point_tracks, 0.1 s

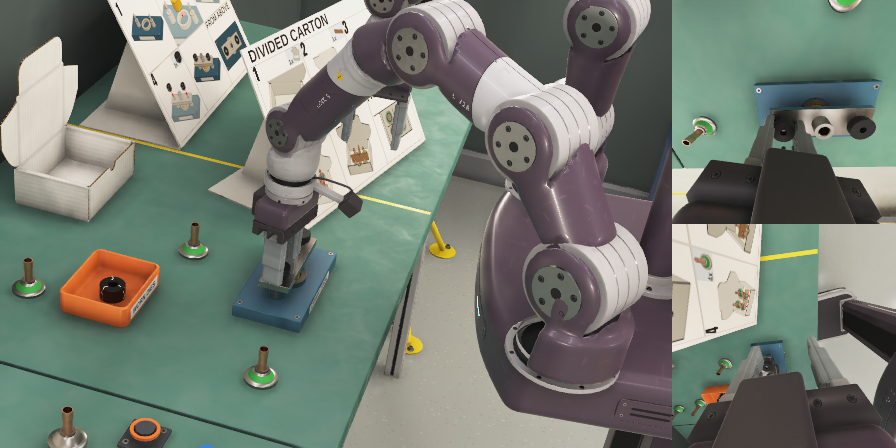R 53 -133 1675, -11 84 53, 97 20 -11, 64. L -78 63 1564, -12 85 52, 47 -41 78, 28. Base. Camera 948, 12 -84 -52
0: (381.0, 60.1, 1.612)
1: (343.1, 128.6, 1.680)
2: (397.9, 139.2, 1.670)
10: (287.5, 194.0, 1.502)
11: (287.5, 260.4, 1.583)
12: (269.9, 275.7, 1.545)
base: (0.000, 0.000, 0.000)

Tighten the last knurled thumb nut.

0: (381.1, 60.1, 1.612)
1: (343.2, 128.6, 1.679)
2: (397.9, 139.2, 1.670)
10: (287.6, 194.6, 1.503)
11: (285.4, 267.1, 1.570)
12: (273.1, 270.4, 1.559)
